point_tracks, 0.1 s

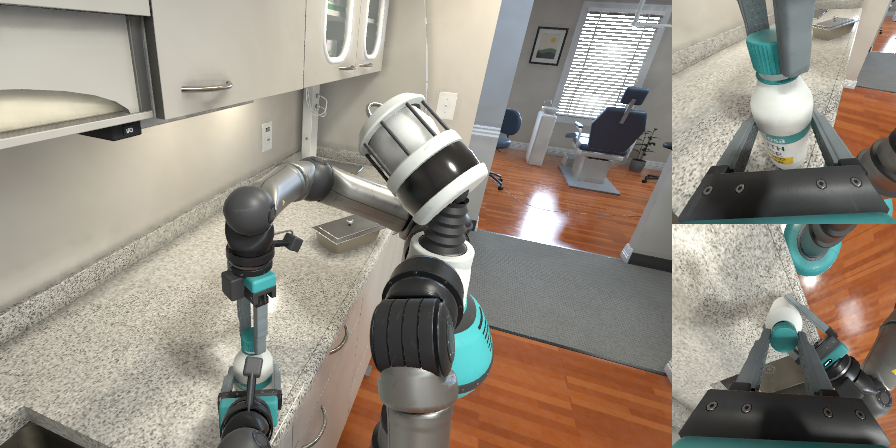R -137 187 637, -7 90 43, 65 37 -66, 37. L -145 262 687, -15 -9 98, 99 0 15, 64. Camera 635, 7 -90 -44
0: (250.1, 275.1, 0.586)
1: (243.0, 327.2, 0.656)
2: (260.5, 346.8, 0.618)
10: (248.3, 409.0, 0.569)
11: (276.8, 369.9, 0.694)
12: (228.6, 372.4, 0.681)

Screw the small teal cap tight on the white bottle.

0: (250.3, 275.2, 0.586)
1: (244.8, 328.7, 0.653)
2: (258.5, 345.4, 0.621)
10: (248.3, 409.4, 0.569)
11: (274.1, 370.3, 0.693)
12: (231.5, 372.6, 0.681)
